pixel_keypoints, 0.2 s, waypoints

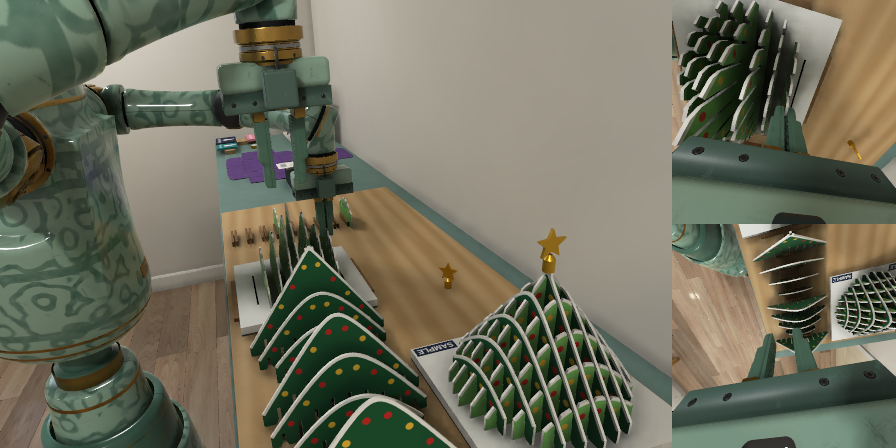R -58 -57 506, 7 92 38, 96 -17 24, 24. L -20 11 889, 8 94 34, 96 -16 21, 2. Base. Camera 472, -8 -92 -38

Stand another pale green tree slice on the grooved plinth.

R435256500 L484421502493508501486510503 B500500500
